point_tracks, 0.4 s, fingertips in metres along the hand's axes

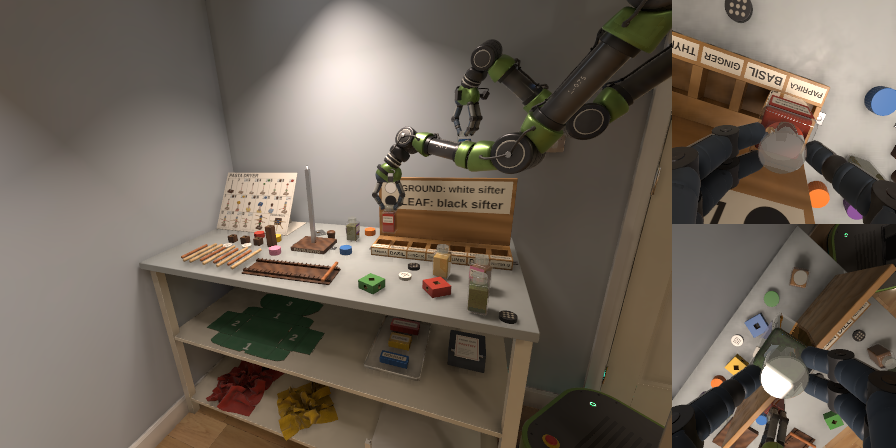R 450 -325 1078, 6 95 31, 35 27 -89, 28, tips 0 -24 145, 12 21 146, -12 21 147. L 192 -67 1117, 7 95 30, -98 1 18, 28, tips 0 23 145, 12 -22 146, -12 -22 146. Base. Camera 478, -6 -95 -31
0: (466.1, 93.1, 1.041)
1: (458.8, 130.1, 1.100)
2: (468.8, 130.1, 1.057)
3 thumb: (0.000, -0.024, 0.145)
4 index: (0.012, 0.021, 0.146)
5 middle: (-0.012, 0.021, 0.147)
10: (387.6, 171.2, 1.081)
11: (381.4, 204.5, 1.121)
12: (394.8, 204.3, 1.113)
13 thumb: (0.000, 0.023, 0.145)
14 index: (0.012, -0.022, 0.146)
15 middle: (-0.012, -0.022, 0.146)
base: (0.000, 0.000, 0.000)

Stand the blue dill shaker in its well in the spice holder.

0: (466.0, 93.1, 1.041)
1: (460.2, 130.1, 1.094)
2: (467.2, 130.1, 1.064)
3 thumb: (0.000, -0.018, 0.144)
4 index: (0.012, 0.016, 0.145)
5 middle: (-0.012, 0.017, 0.146)
10: (381.1, 179.3, 1.114)
11: (377.4, 211.4, 1.153)
12: (386.4, 211.2, 1.147)
13 thumb: (0.000, 0.018, 0.143)
14 index: (0.012, -0.017, 0.145)
15 middle: (-0.012, -0.018, 0.145)
